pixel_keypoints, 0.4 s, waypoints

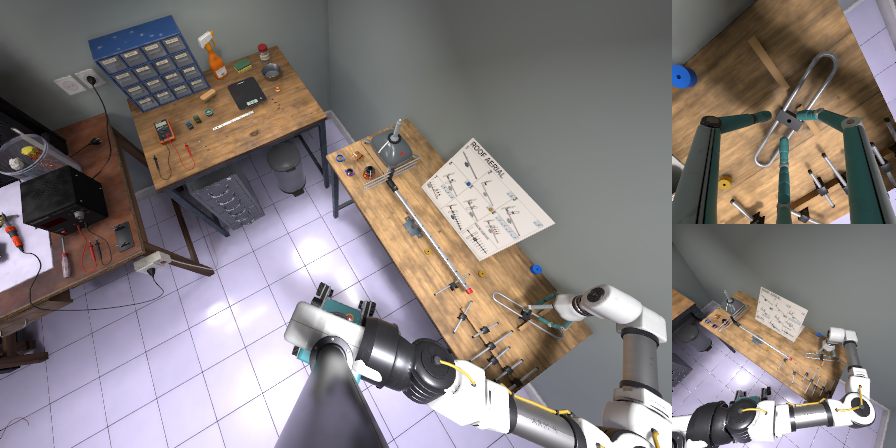R 754 330 910, 6 41 91, -60 75 -29, 44, tips 0 -28 199, 25 14 200, -25 14 200. Base. Camera 1035, -1 -36 -93

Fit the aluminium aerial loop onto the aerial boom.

R712623541694617536687641534t500500500i501500500m499500500 B500500500
